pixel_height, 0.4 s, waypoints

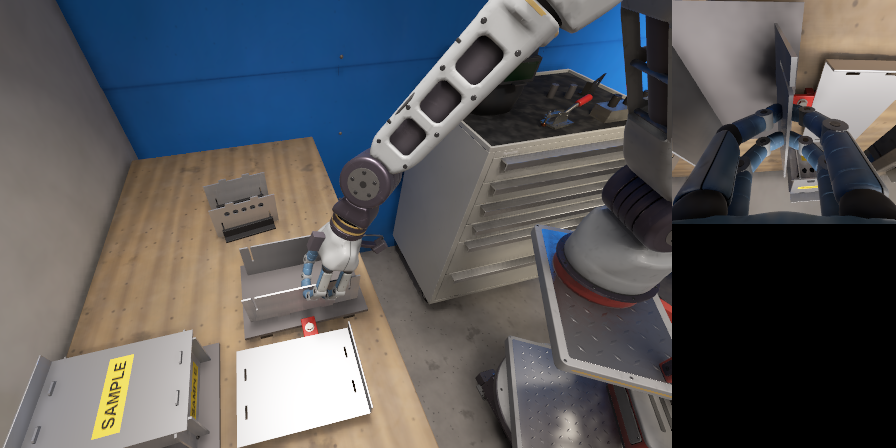R -37 511 335, -35 92 -16, 29 -5 -96, 0, tips 19 -6 145, 18 6 146, -18 6 146, -18 -6 145. Base. Camera 606, 0 71 70, 100 0 0

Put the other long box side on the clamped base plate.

R316287091499501500500t500526484i500459467m500461470r500536474 B500500500
